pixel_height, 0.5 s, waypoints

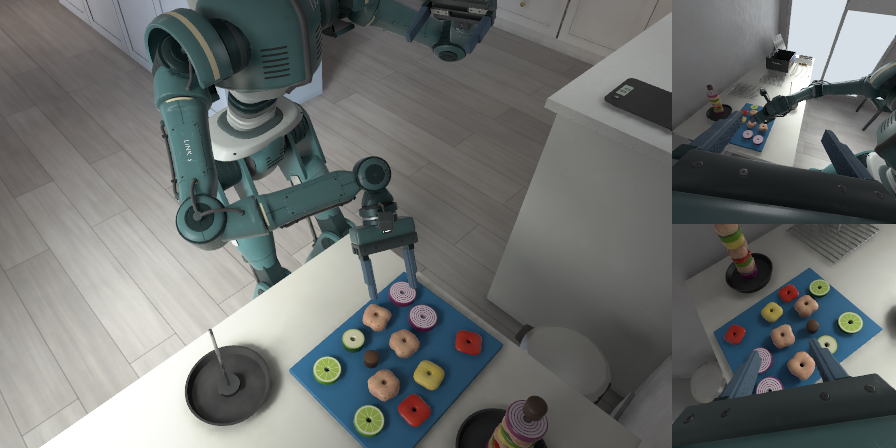R 106 727 537, 20 76 -62, -94 -2 -33, 67. L 191 417 867, -53 36 -77, -79 12 60, 110. Base. Camera 853, 0 72 69, 100 0 0

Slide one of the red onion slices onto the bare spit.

R423292080500507499500 L439038435
